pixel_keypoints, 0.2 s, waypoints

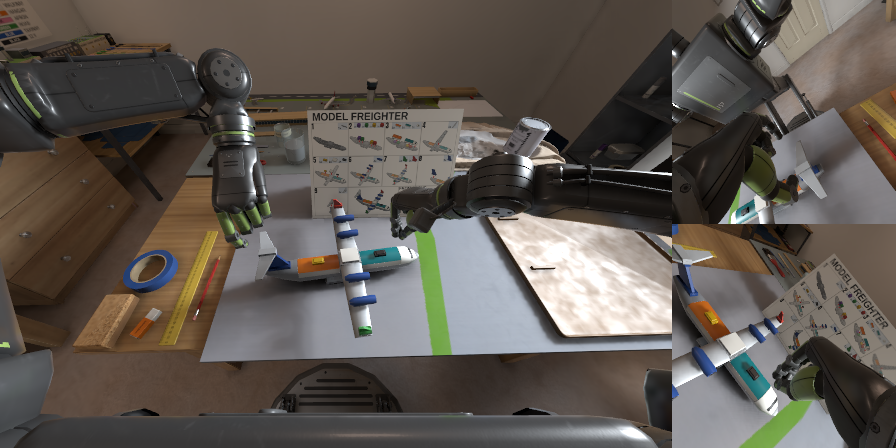R 140 18 485, 0 66 76, -50 -65 57, 0, tips 15 41 125, 24 51 126, 6 54 126, -10 41 66, -21 39 59. L -160 4 402, 1 65 76, -13 -75 65, 40, tips 14 -10 117, 15 -85 118, 7 -43 74, -10 -40 66, -21 -39 60. Base. Head 0 49. Camera 533, 0 -65 -76

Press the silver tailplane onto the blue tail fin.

R588416407581506397560477451t500473501i502527501m500523501r500500500l500499500 L349418436389485457380529442t500501501i500500500m500500500r500500500l500500499 B500501500
